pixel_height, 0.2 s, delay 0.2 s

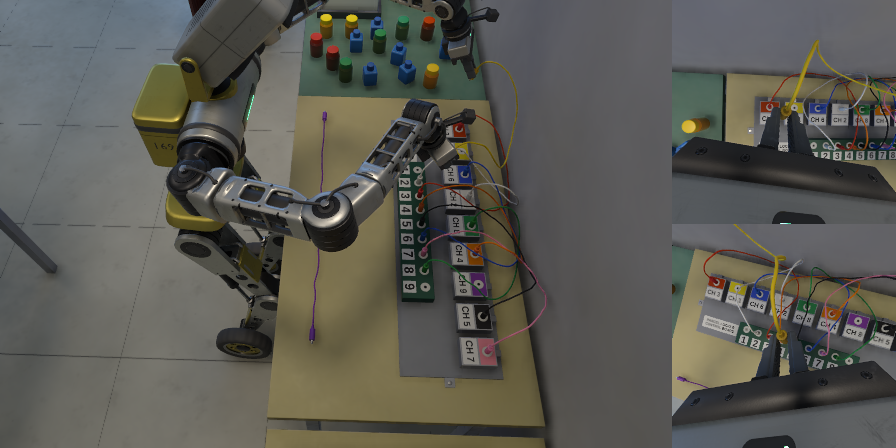R 253 927 748, 41 89 21, 45 0 -89, 12. L 356 927 1045, 45 89 -9, -21 0 -98, 12. Base. Camera 1205, 0 85 53, 100 0 0

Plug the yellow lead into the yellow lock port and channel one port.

R435144230506511487488 L473090229498486485488 B500500500
